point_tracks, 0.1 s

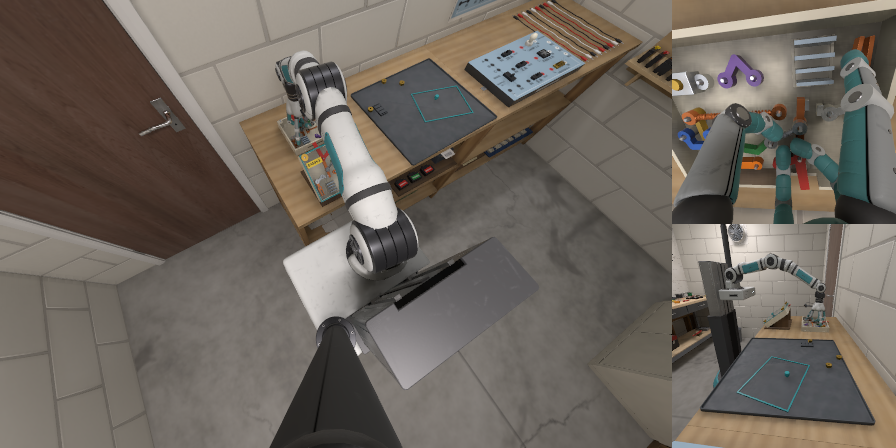R -146 -452 1028, 10 37 92, -87 -42 26, 15, tips 0 -16 132, 95 -32 142, 9 13 132, -10 12 133, -96 -32 142. Base. Camera 825, 0 -36 -93
0: (296.3, 101.9, 0.917)
1: (306.3, 125.8, 1.023)
2: (299.9, 123.4, 1.032)
3: (0.000, -0.016, 0.132)
4: (0.095, -0.032, 0.142)
5: (0.009, 0.013, 0.132)
6: (-0.010, 0.012, 0.133)
7: (-0.096, -0.032, 0.142)
base: (0.000, 0.000, 0.000)

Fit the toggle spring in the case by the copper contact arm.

0: (296.3, 101.8, 0.917)
1: (306.4, 125.8, 1.023)
2: (299.8, 123.4, 1.032)
4: (0.107, -0.035, 0.134)
5: (0.009, 0.014, 0.133)
6: (-0.010, 0.013, 0.133)
7: (-0.111, -0.036, 0.130)
